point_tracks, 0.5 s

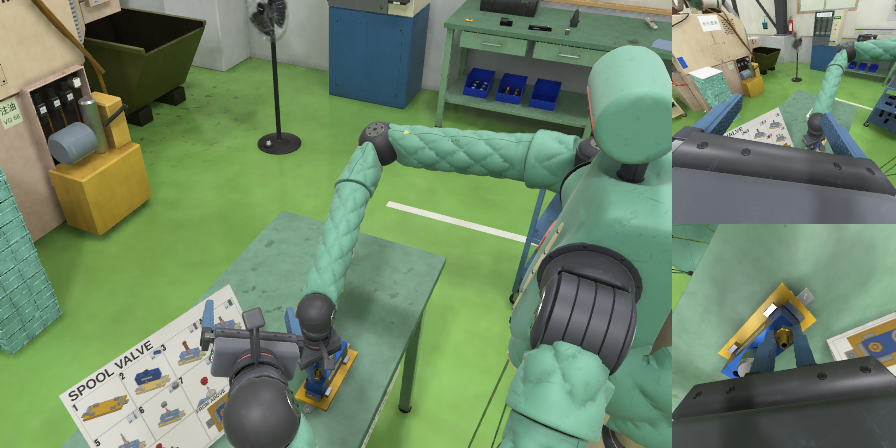R -46 363 1328, -1 80 60, -83 33 -44, 23. L -129 134 820, -20 -43 88, 95 13 28, 110. Base. Camera 1169, 1 -80 -60
0: (315.3, 339.6, 1.256)
1: (323.5, 368.6, 1.338)
2: (308.4, 376.7, 1.319)
10: (254.9, 365.2, 0.714)
11: (291.3, 316.0, 0.838)
12: (205.0, 308.3, 0.801)
base: (0.000, 0.000, 0.000)

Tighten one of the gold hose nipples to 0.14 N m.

0: (315.5, 339.4, 1.257)
1: (323.7, 375.1, 1.323)
2: (309.0, 369.7, 1.335)
10: (255.0, 365.0, 0.714)
11: (291.4, 315.9, 0.838)
12: (205.1, 308.2, 0.801)
